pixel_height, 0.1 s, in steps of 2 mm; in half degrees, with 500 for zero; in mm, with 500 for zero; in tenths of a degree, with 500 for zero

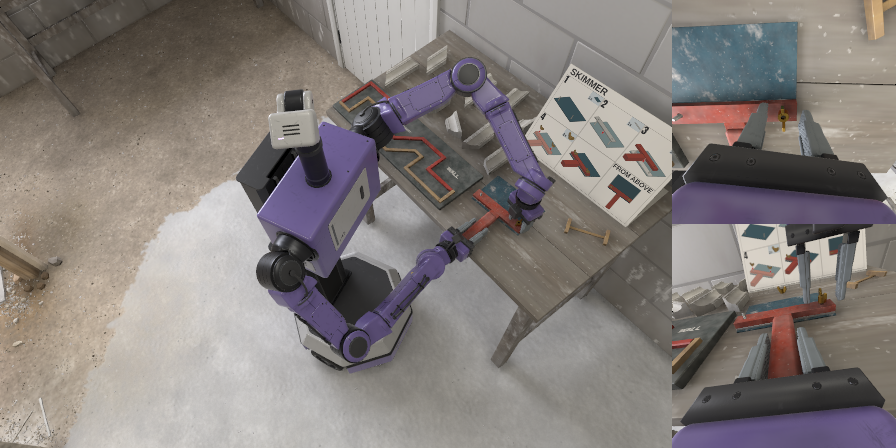R 242 1398 732, 77 17 62, 63 0 -78, 37. L 362 1377 731, 0 100 0, 45 0 -89, 44. Base. Camera 2266, -13 87 48, 99 14 0

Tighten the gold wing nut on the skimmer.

R477227434500500500463 L522219446500449500500 B500500500
